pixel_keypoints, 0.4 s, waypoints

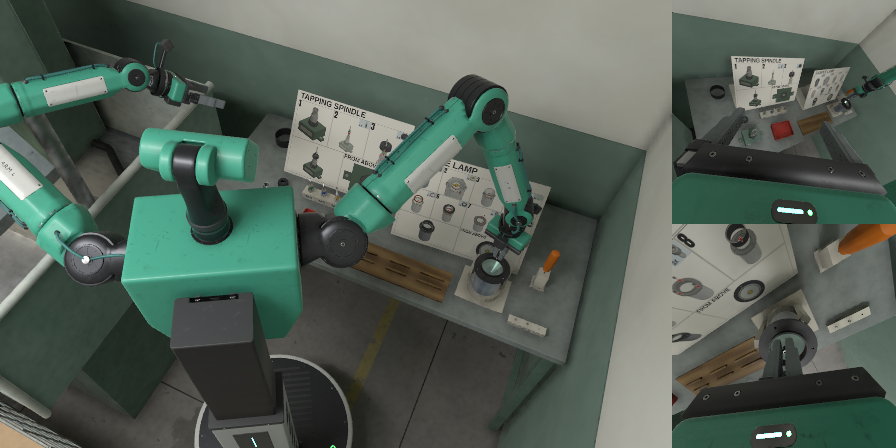R 468 86 1530, 1 60 80, 72 55 -42, 5. L -328 -336 1405, 76 9 64, 53 49 -69, 110. Base. Camera 2283, -1 -59 -81

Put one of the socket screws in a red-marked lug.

R672504502659540500664544503 L332291500385321500366297500 B500500500
